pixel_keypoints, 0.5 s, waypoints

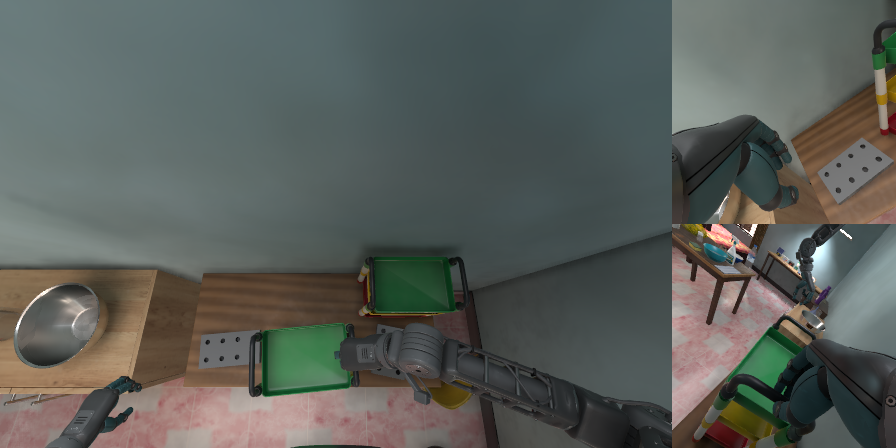R 44 320 666, -4 36 93, -100 7 -7, 9, tips 15 35 124, 23 59 125, 6 59 125, -10 42 56. L -498 428 667, 0 37 93, -1 93 -37, 30, tips 15 -24 124, 24 -70 125, 6 -69 125, -10 -41 66. Base. Head 0 69. Camera 1144, 0 -36 -93

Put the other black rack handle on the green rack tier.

R523701512521694509513695510t501514495i499493498m499493497r500500500 L254781500292782498298741502t500500500i500500500m500500500r500500500 B500500500 E499500
